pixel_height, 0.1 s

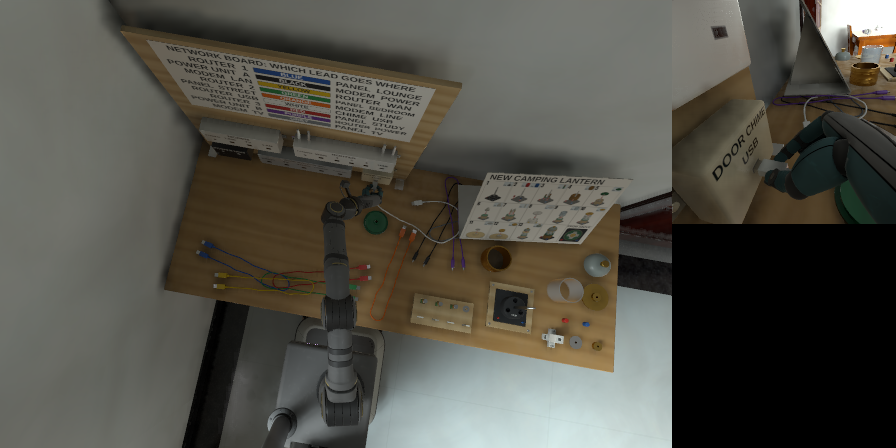R 143 1275 374, 18 64 74, 96 3 -26, 3, tips 12 30 104, 13 51 105, 6 38 53. Base. Camera 1356, 1 98 19, 100 -1 0

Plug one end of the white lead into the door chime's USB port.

R373184080500500500497t506529485i506470484m500500500
